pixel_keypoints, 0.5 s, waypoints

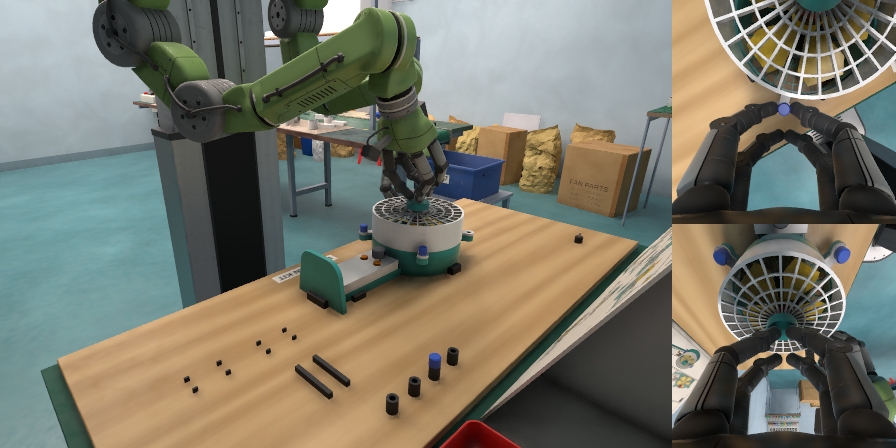R 144 -62 723, 33 74 59, -67 -26 69, 3, tips 18 -10 146, 18 10 146, -18 10 146, -18 -10 146. L 143 -34 850, 6 99 11, -99 7 -15, 11, tips 19 13 146, 18 -14 146, -18 -6 146, -18 8 146. Base. Camera 351, -2 -93 -37

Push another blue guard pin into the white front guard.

R566357503589451500575445505t500500500i500500499m500500499r500500500 L567378495560469495580467497t500506500i500494500m500489500r500509500 B500500500
